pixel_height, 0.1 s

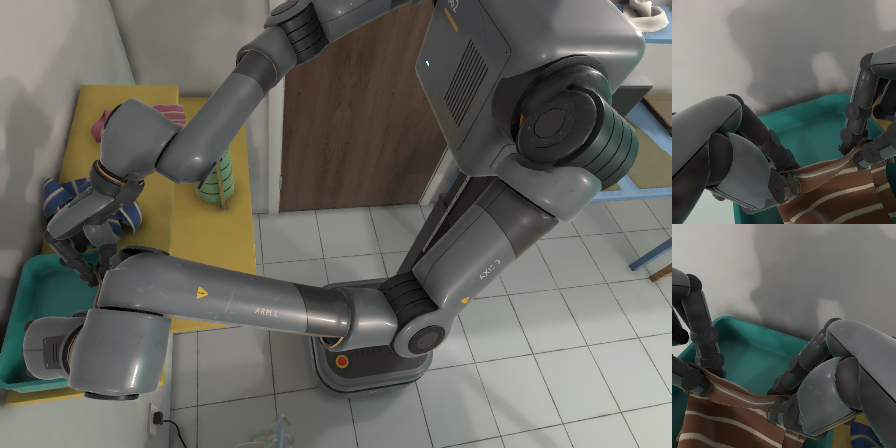R -270 573 272, 14 89 -43, -98 6 -18, 0, tips 16 34 124, 24 49 125, 6 48 124, -14 43 56. L -251 570 195, -3 89 46, 98 -7 19, 0, tips 16 -36 124, 24 -51 125, 6 -50 125, -14 -43 56. Base. Camera 1026, 11 82 56, 99 -14 0

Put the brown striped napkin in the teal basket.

R088275450t505533485i499483492m500487492r500500501 L083327453500500500500t505467485i499519491m500515491r500500500 B500500500
